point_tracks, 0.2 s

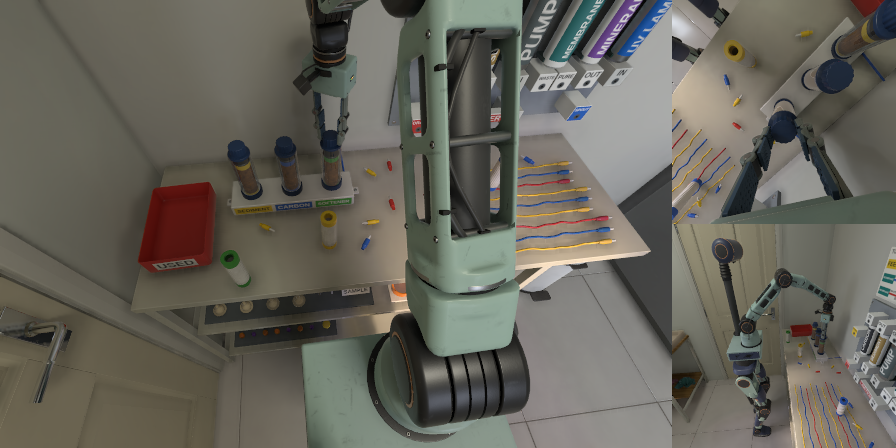R -12 -221 750, 0 54 84, -91 -34 22, 38. Base. Head -8 57. Camera 741, 0 -54 -84
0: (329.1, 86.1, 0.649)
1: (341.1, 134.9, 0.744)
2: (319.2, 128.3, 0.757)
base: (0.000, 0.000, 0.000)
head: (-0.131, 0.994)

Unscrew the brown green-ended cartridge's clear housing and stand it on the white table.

0: (329.5, 86.5, 0.649)
1: (340.6, 131.6, 0.750)
2: (320.3, 132.6, 0.748)
